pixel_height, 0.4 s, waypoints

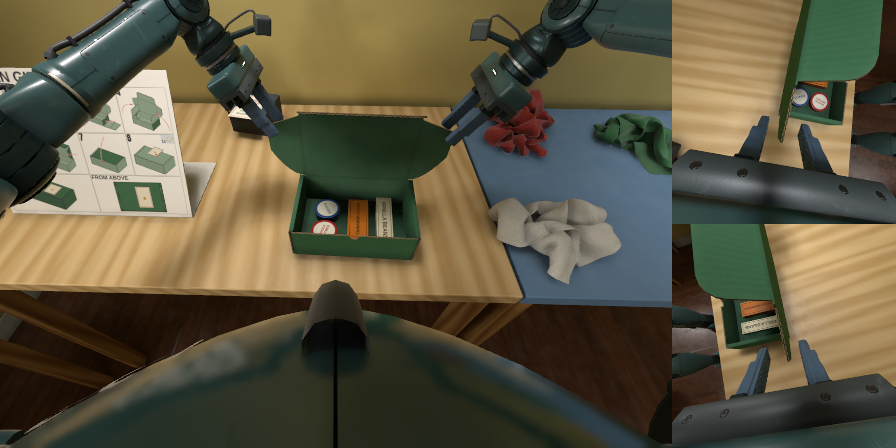R 212 317 467, -50 86 4, 7 -1 100, 40. L -118 319 492, 49 87 -4, -7 0 -100, 40. Base. Head 0 52. Camera 526, 0 79 62, 100 0 0

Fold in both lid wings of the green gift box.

R448132202500500500500 L275125199500500500500 B500500500 E500499
